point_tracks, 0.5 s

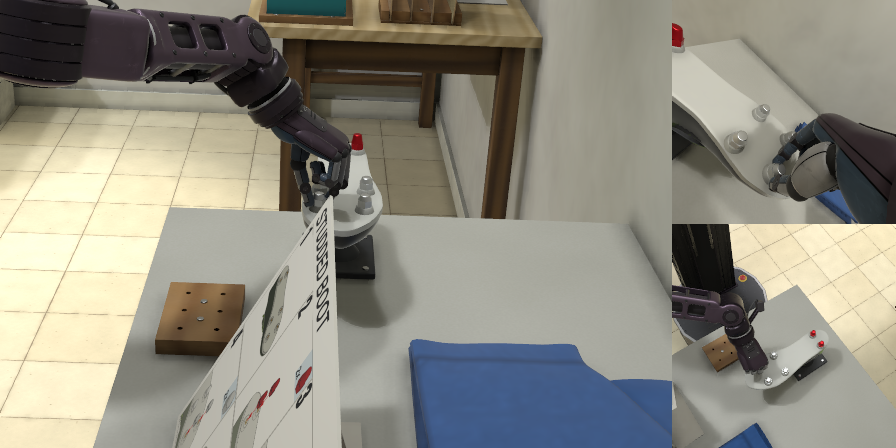R -19 -33 1315, -4 90 43, 100 4 2, 3, tips 9 28 105, 17 49 106, 5 38 58, -8 34 53, -18 33 48. Base. Camera 1499, 4 -90 -43
0: (322.6, 98.1, 1.264)
1: (309.0, 194.9, 1.315)
2: (328.9, 195.7, 1.315)
3: (0.009, 0.028, 0.105)
4: (0.017, 0.049, 0.106)
5: (0.005, 0.038, 0.058)
6: (-0.008, 0.034, 0.053)
7: (-0.018, 0.033, 0.048)
base: (0.000, 0.000, 0.000)

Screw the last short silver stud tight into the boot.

0: (322.2, 98.2, 1.264)
1: (307.1, 195.0, 1.314)
2: (330.0, 195.9, 1.315)
3: (0.014, 0.023, 0.105)
4: (0.013, 0.053, 0.106)
